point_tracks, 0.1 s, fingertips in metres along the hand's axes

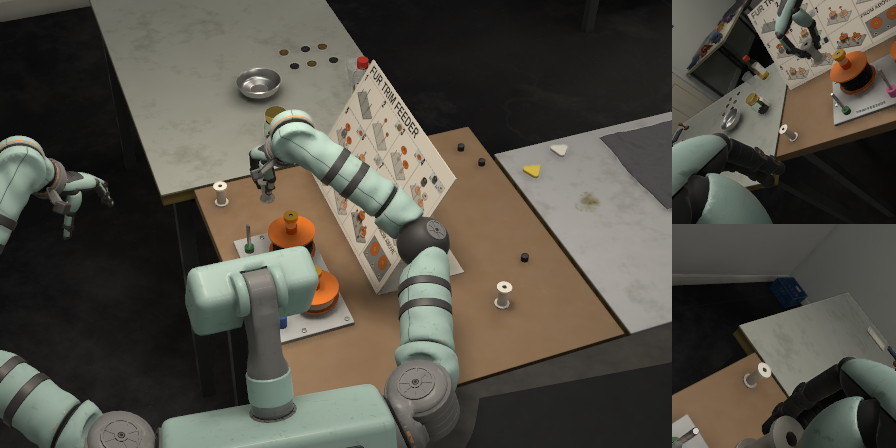R -134 -72 1910, 0 73 68, -53 -58 62, 12, tips 13 26 104, 18 50 106, 3 51 105. L -425 -12 1738, 0 74 68, -54 57 -62, 81, tips 13 11 103, 18 -89 104, 4 -89 106. Base. Camera 1428, 0 -73 -68
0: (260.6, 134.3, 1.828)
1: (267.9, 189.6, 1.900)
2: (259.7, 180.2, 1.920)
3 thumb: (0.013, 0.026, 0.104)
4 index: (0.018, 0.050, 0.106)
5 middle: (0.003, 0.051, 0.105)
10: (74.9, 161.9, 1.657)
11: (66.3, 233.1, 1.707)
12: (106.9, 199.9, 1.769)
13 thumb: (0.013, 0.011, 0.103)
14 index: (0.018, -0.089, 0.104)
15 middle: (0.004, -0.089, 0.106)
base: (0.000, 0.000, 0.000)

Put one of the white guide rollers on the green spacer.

0: (242.5, 145.3, 1.841)
1: (248.8, 198.0, 1.917)
2: (243.8, 192.0, 1.929)
3 thumb: (0.014, 0.036, 0.101)
4 index: (0.017, 0.042, 0.102)
5 middle: (0.003, 0.048, 0.104)
10: (74.8, 161.9, 1.657)
11: (66.2, 233.2, 1.707)
12: (106.8, 200.0, 1.769)
15 middle: (0.004, -0.090, 0.106)
